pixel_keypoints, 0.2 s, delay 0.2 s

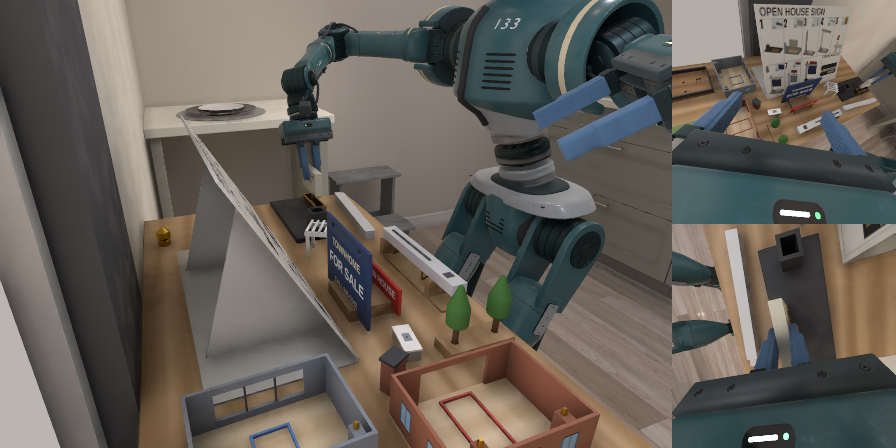R -54 -113 1011, 14 99 7, -93 16 -33, 15. L 222 -95 442, -81 43 40, 21 -42 88, 110. Base. Camera 394, -1 -92 -40

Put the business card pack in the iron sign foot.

R470353506482431504474432509 L854253499 B500500500
